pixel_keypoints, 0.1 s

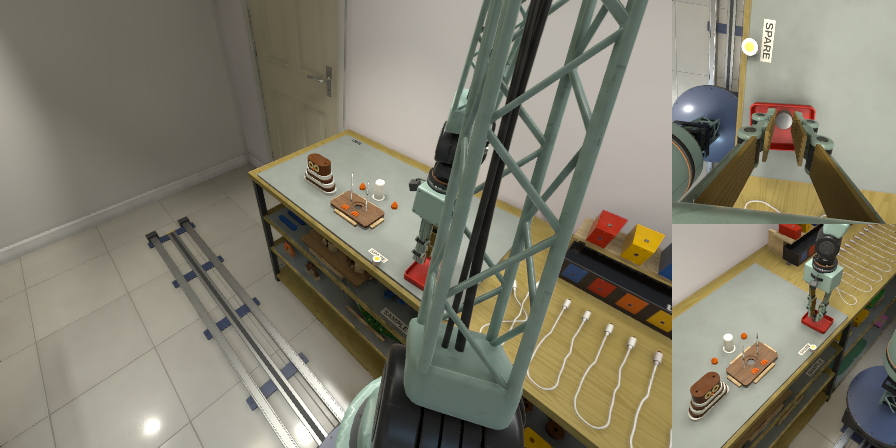R 250 80 842, -2 72 69, 73 -46 50, 25. Camera 727, 0 -73 -68

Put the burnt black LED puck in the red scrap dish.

R602502493588553495595542490
